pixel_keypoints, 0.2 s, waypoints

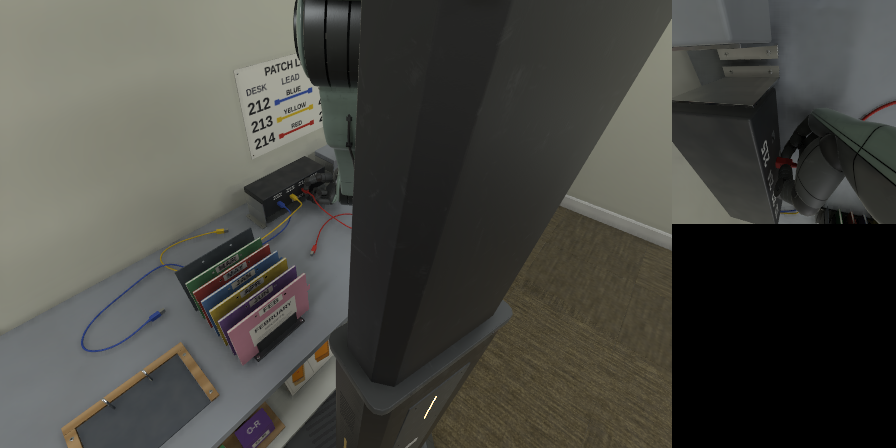R -116 -114 1135, -98 16 -7, 8 76 64, 0, tips 19 41 128, 25 66 132, 8 53 76, -13 51 67. Base. Camera 1552, 0 -74 -67

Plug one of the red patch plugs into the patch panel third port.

R500443500466448500467455500t506523488i505477485m500500500 B500500500
